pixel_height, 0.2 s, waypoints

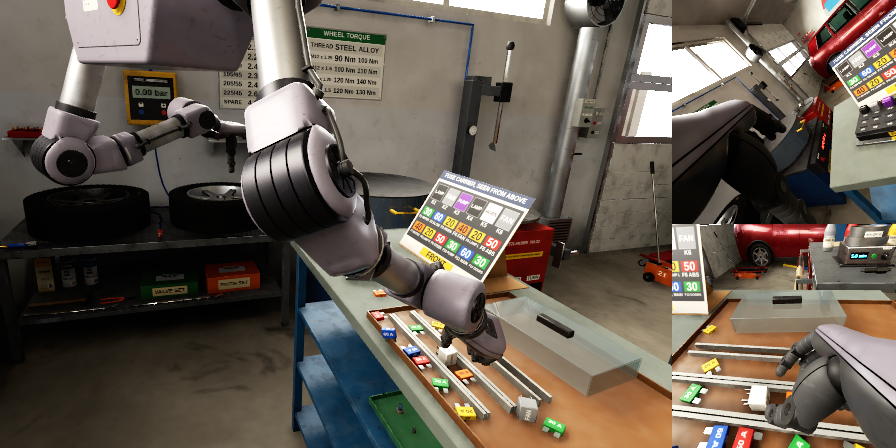R 255 435 699, -17 81 56, 98 9 18, 21, tips 15 21 125, 23 71 126, 5 44 74, -11 40 66, -27 38 59. L -247 198 1245, 24 88 41, -64 46 -61, 96, tips 15 12 123, 26 -105 124, 5 -106 125, -16 -106 122, -40 -102 103. Base. Camera 508, 2 29 96, 100 -5 0

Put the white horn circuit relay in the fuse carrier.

R455346057500491500499t500500499i500500500m500500500r500500500l500500500 B500500500
